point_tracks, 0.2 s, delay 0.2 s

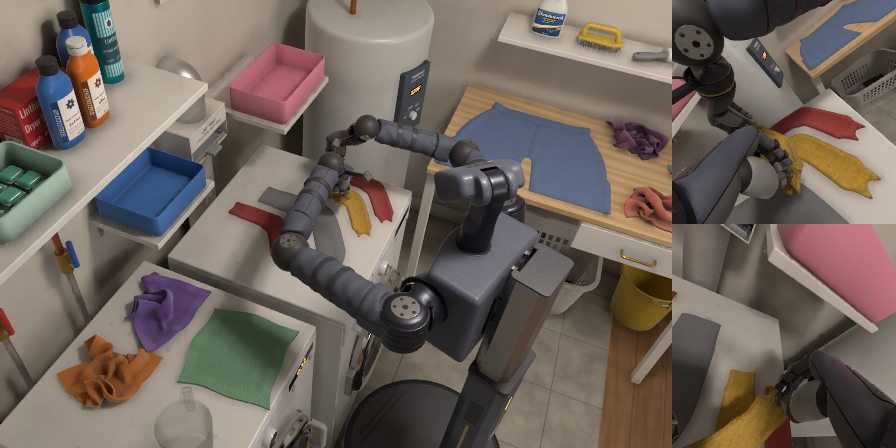R -2 -206 1987, -8 68 73, -64 -59 49, 0, tips 16 44 122, 21 57 125, 4 55 124, -12 52 122, -28 54 109. L 23 -94 1877, -5 68 73, -30 68 -66, 0, tips 16 -44 122, 21 -58 125, 4 -55 124, -12 -53 122, -28 -55 109. Base. Camera 2224, 6 -70 -71
0: (337.3, 130.0, 1.900)
1: (336.4, 161.1, 1.982)
2: (332.5, 157.8, 1.992)
3: (0.016, 0.044, 0.122)
4: (0.021, 0.057, 0.125)
5: (0.004, 0.055, 0.124)
6: (-0.012, 0.052, 0.122)
7: (-0.028, 0.054, 0.109)
10: (344.7, 162.6, 1.790)
11: (341.5, 194.4, 1.871)
12: (343.4, 190.1, 1.884)
13: (0.016, -0.044, 0.122)
14: (0.021, -0.058, 0.125)
15: (0.004, -0.055, 0.124)
16: (-0.012, -0.053, 0.122)
17: (-0.028, -0.055, 0.109)
base: (0.000, 0.000, 0.000)

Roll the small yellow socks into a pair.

0: (336.6, 130.1, 1.897)
1: (335.7, 161.2, 1.980)
2: (331.8, 157.9, 1.989)
3: (0.017, 0.054, 0.118)
4: (0.021, 0.049, 0.122)
5: (0.004, 0.053, 0.123)
10: (343.8, 162.9, 1.789)
11: (340.7, 194.6, 1.870)
12: (342.6, 190.4, 1.883)
13: (0.017, -0.054, 0.118)
14: (0.020, -0.049, 0.122)
16: (-0.012, -0.054, 0.122)
base: (0.000, 0.000, -0.050)
